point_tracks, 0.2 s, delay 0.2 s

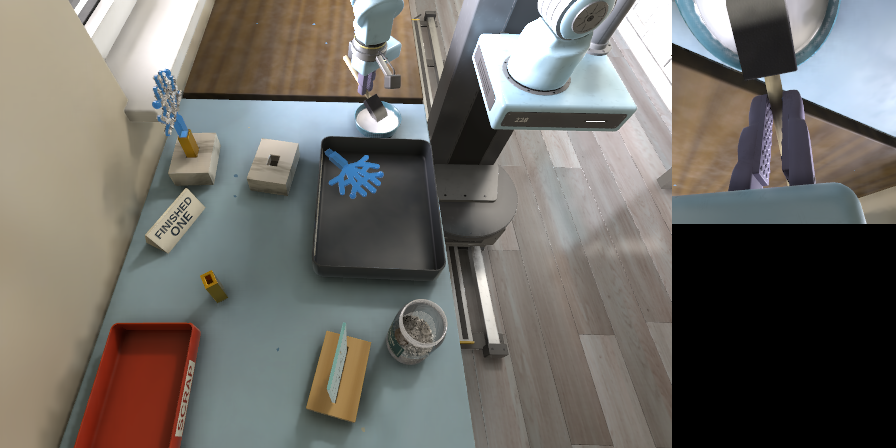R 62 -300 800, -4 48 88, -76 56 -34, 9. Base. Camera 614, 1 -51 -86
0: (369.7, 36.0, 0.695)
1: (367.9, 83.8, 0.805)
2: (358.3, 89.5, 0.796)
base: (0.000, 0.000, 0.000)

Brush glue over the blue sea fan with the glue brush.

0: (366.4, 33.6, 0.638)
1: (364.0, 86.9, 0.746)
2: (356.7, 91.0, 0.740)
